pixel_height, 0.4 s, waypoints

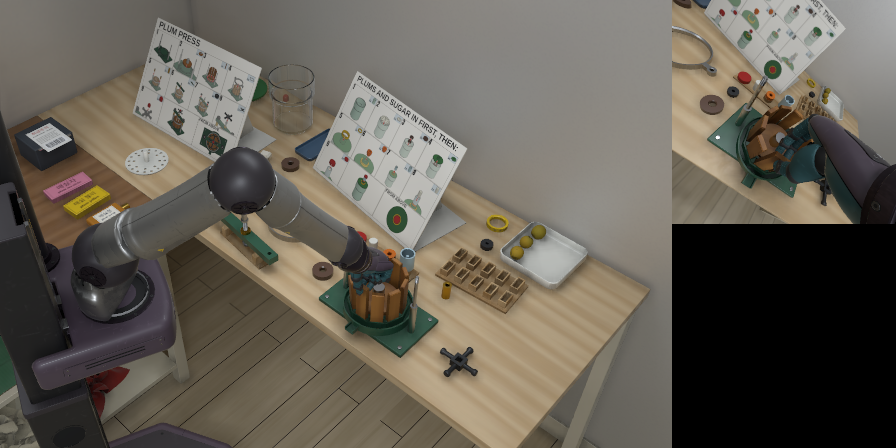R 72 1256 1146, -5 100 -3, 62 5 78, 7, tips 14 35 125, 21 57 125, 4 56 124, -10 40 66, -22 39 59. Base. Camera 1391, 1 68 73, 100 -1 0

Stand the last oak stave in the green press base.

R362289122500500500493t500505499i500498499m499497499r500500500l500500500 B500500500
